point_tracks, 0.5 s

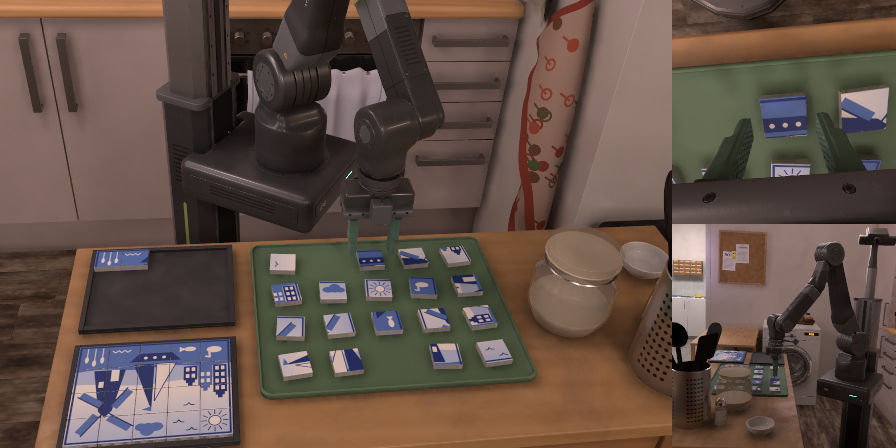R 59 36 1258, -6 80 60, 99 -4 15, 54. Base. Camera 825, 6 -80 -60
0: (377.1, 185.0, 1.186)
1: (348.8, 245.6, 1.253)
2: (392.3, 243.6, 1.264)
base: (0.000, 0.000, 0.000)

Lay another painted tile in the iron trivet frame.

0: (376.3, 194.4, 1.197)
1: (360.0, 253.4, 1.267)
2: (379.7, 252.5, 1.272)
